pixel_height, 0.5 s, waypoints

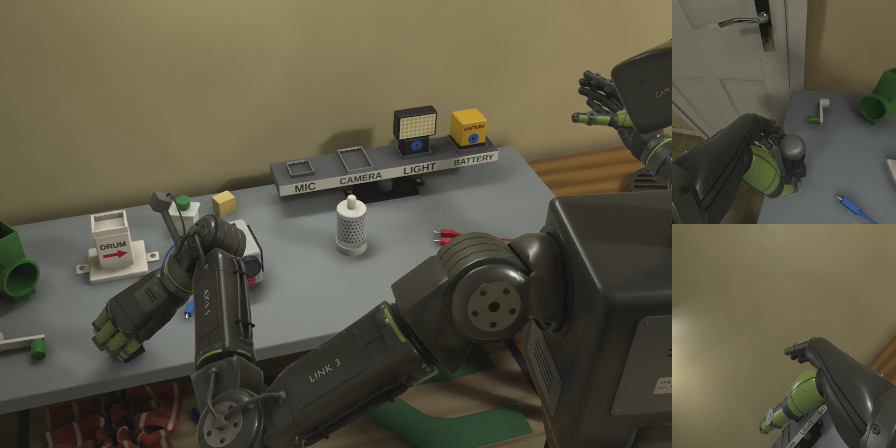R 404 636 1158, -93 -17 33, 35 -11 93, 96, tips 15 -12 123, 21 106 124, 4 106 125, -13 107 122, -28 104 102. L -321 853 860, -36 86 36, 71 0 71, 56, tips 15 -11 124, 21 -82 125, 4 -83 125, -12 -83 122, -28 -83 109. Base. Camera 926, 0 61 79, 100 0 0

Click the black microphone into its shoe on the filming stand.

R584097290500500500500 L124336037500500500484t500492500i500510500m500508500r500510500l500510500
